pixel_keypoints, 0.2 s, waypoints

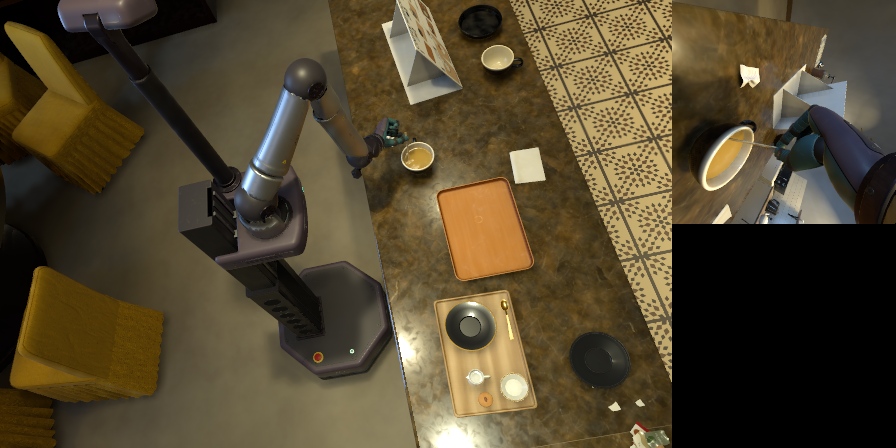R 218 -280 1654, 91 -2 42, -29 -76 58, 0, tips 15 38 124, 17 51 125, 6 45 65, -10 42 57, -22 41 52. Base. Camera 1532, -21 -41 -89

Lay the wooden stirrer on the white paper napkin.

R546352503580360502576350505t502508498i501493497m500500500r500500500l501500500 B500500500
